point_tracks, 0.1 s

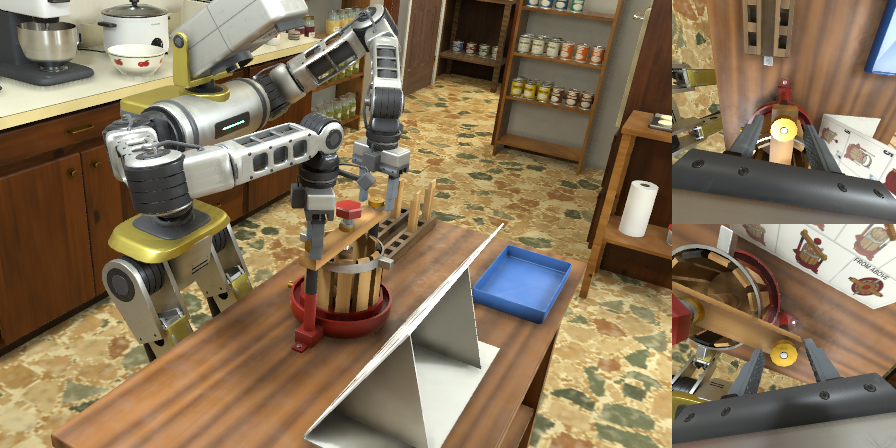R -40 37 1183, -7 90 43, 14 44 -89, 56. L 85 -51 1381, -7 90 43, 79 32 -53, 56. Base. Camera 764, 7 -90 -44
0: (316.9, 181.8, 1.131)
1: (310.8, 233.8, 1.217)
2: (315.4, 253.5, 1.149)
10: (381.1, 144.7, 1.329)
11: (390.4, 204.3, 1.360)
12: (360.8, 193.6, 1.401)
base: (0.000, 0.000, 0.000)

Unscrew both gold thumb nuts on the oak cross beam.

0: (317.1, 181.9, 1.131)
1: (321.9, 234.7, 1.217)
2: (304.0, 252.7, 1.149)
10: (381.6, 144.7, 1.329)
11: (384.0, 206.4, 1.349)
12: (368.0, 191.5, 1.414)
